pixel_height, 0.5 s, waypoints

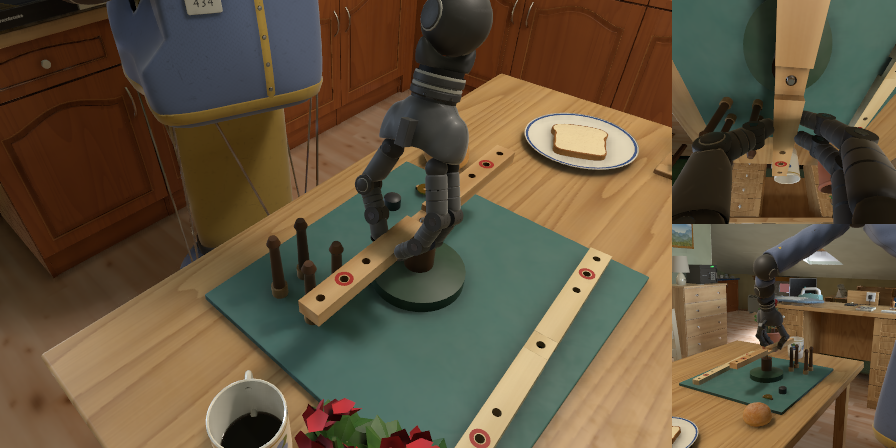R 66 440 488, -23 92 -31, 74 -4 -67, 26, tips 0 -23 176, 15 26 177, -15 25 178. Camera 577, -1 65 76, 100 2 0

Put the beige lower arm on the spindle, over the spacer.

R393236132500500500485t500526489i500480493m500478492
